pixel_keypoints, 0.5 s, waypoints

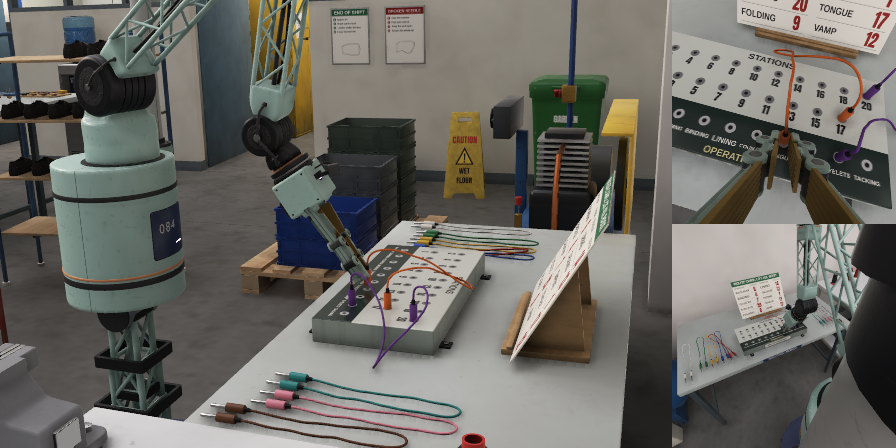R 47 94 1700, 55 83 10, -22 26 -94, 14. Base. Camera 633, -4 -96 -26

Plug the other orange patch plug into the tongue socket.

R491503502522572499520577506 B500500500
